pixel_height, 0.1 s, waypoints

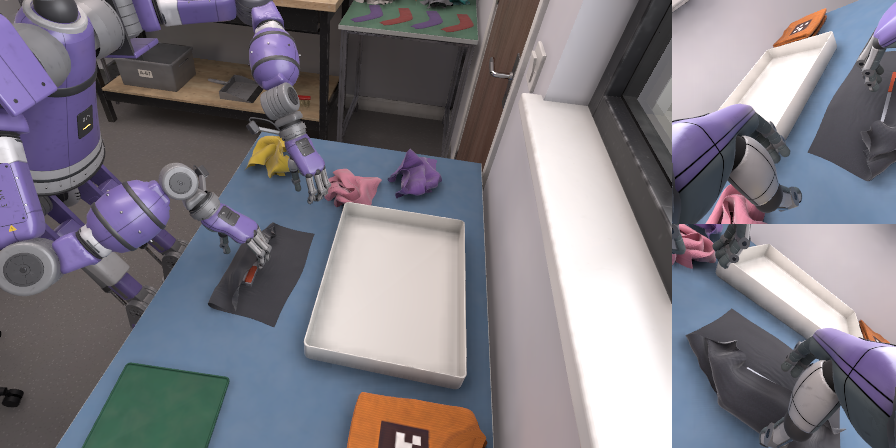R -182 719 648, 2 100 0, 98 -2 -22, 73, tips 15 3 124, 21 91 125, 4 91 125, -13 92 122. L -55 675 810, 0 100 0, -66 -1 75, 39, tips 14 -20 124, 21 -74 125, 4 -74 125, -13 -75 122. Base. Camera 762, 2 69 72, 100 -3 0

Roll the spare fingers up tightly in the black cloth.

R244252042500500500499t500500500i500500500m500500500r500500500 L304192088500500500501t500500500i500500500m500500500r500501500 B500500500
